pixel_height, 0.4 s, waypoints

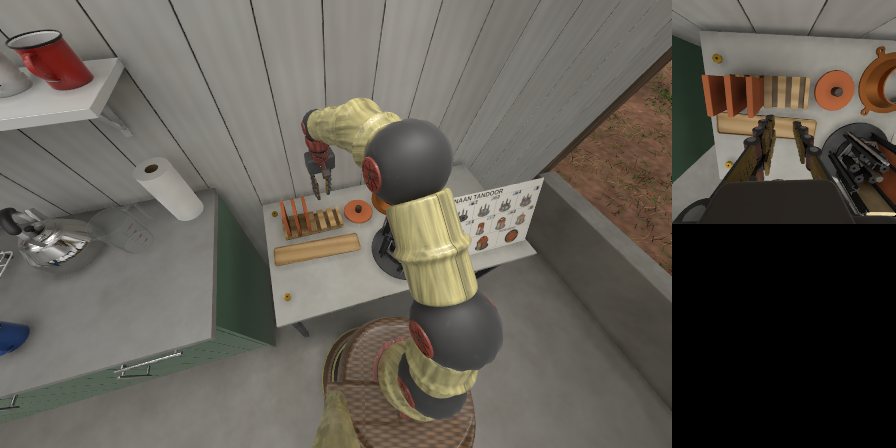R -50 657 570, 1 100 0, 94 -1 34, 29. Base. Camera 923, 0 84 54, 100 0 0

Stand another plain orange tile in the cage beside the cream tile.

R302195227501508502500 B500500500
